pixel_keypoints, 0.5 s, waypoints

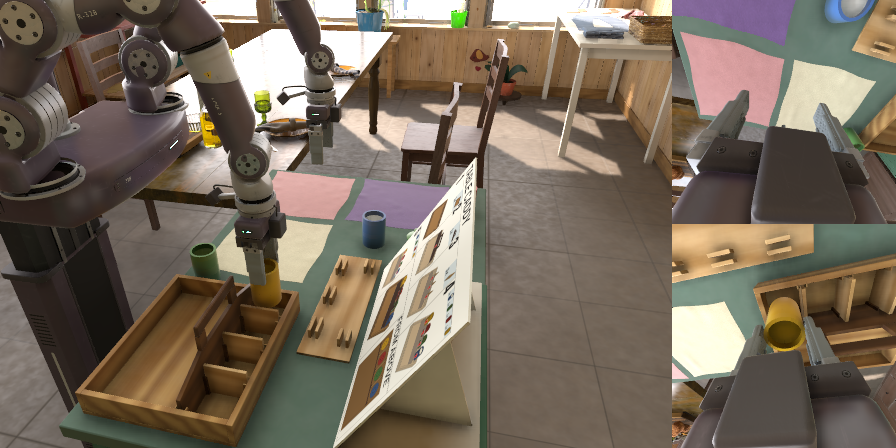R -132 80 939, 3 85 52, -25 51 -82, 55. L -33 -179 1239, 2 85 52, -21 51 -83, 94. Base. Camera 1538, -2 -85 -52

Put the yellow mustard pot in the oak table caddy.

R422488508435555504421588510 L484317500 B500500500
